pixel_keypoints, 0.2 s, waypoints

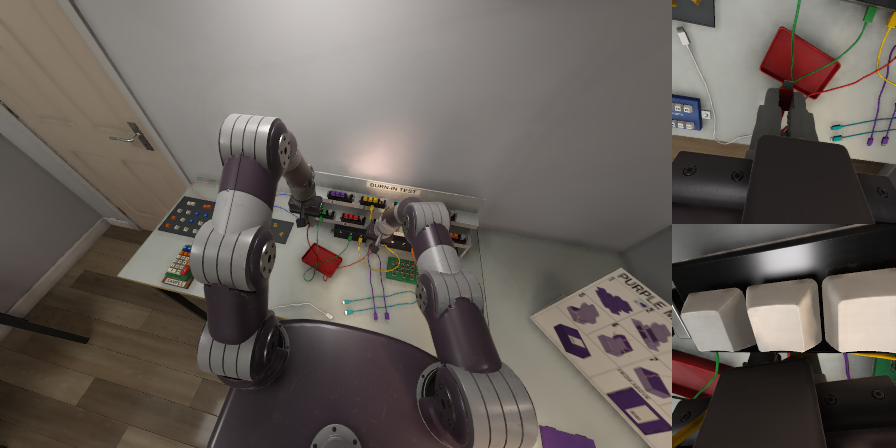R 142 82 1010, -21 46 86, 95 32 6, 14. L -89 -8 838, 2 53 85, 97 18 -13, 11. Base. Camera 904, 0 -59 -81

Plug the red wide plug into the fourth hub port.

R544508504531526503535528502 L468462504476495504470494502 B500500500
